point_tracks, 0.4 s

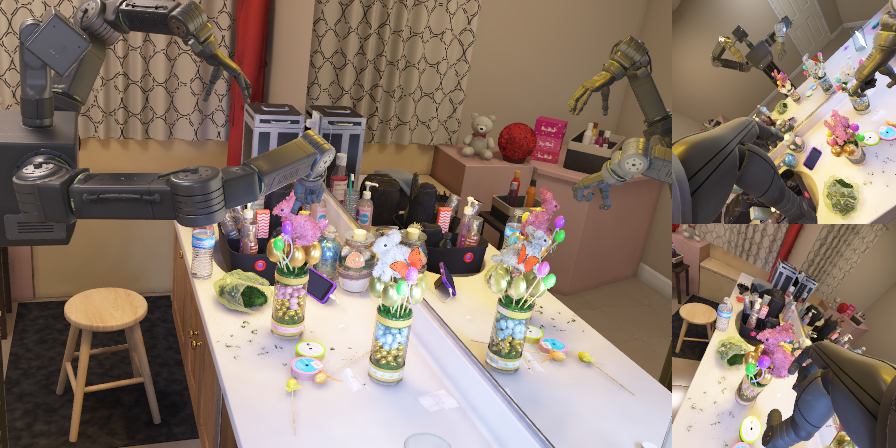R -91 -31 1633, -29 88 38, 18 -34 92, 31, tips 13 10 91, 13 69 92, 6 36 62, -8 33 56, -18 33 50. L -264 -302 1732, -11 93 36, -95 2 -32, 81, tips 13 10 103, 18 -89 104, 3 -89 105, -11 -90 102, -24 -88 86. Camera 978, 10 -93 -36
0: (309.6, 161.2, 1.587)
1: (292.5, 213.0, 1.609)
2: (297.7, 205.9, 1.656)
3: (0.013, 0.010, 0.091)
4: (0.013, 0.069, 0.092)
5: (0.006, 0.036, 0.062)
6: (-0.008, 0.033, 0.056)
7: (-0.018, 0.033, 0.050)
10: (228.2, 47.1, 1.689)
11: (204.6, 96.8, 1.716)
12: (246.2, 98.4, 1.749)
13: (0.013, 0.010, 0.103)
14: (0.018, -0.089, 0.104)
15: (0.003, -0.089, 0.105)
16: (-0.011, -0.090, 0.102)
17: (-0.024, -0.088, 0.086)

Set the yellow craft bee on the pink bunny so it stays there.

0: (306.9, 160.0, 1.562)
1: (289.2, 212.6, 1.583)
2: (294.6, 205.4, 1.630)
10: (228.4, 47.2, 1.689)
11: (204.8, 96.9, 1.717)
12: (246.4, 98.5, 1.749)
